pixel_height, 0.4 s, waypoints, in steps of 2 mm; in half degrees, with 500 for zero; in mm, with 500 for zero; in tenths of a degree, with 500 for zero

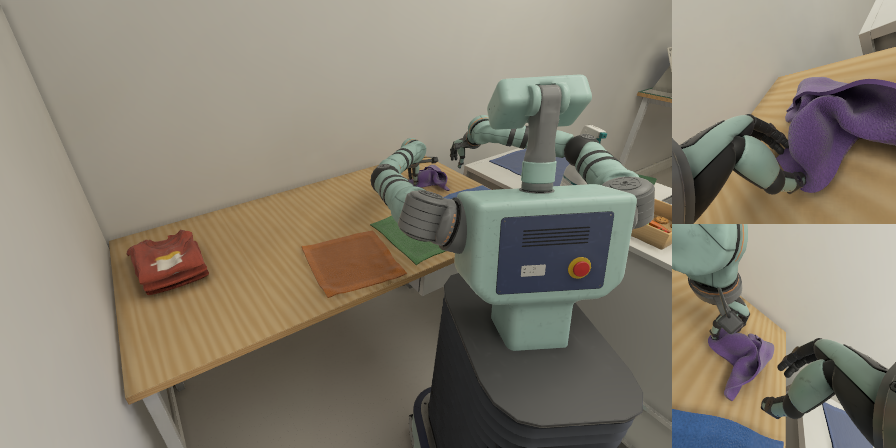R 421 616 1335, -2 99 13, -16 -14 98, 40, tips 13 13 104, 18 66 105, 4 66 105. L 285 726 1416, 12 99 4, 2 3 -100, 37, tips 13 -14 104, 17 -64 105, 3 -65 106. Base. Camera 1523, -2 55 84, 100 4 0

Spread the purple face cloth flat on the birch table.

R456160454500500500501t500500500i500500500m500500500 L413180396500500500499t500500500i500499500m500500499 B500500500
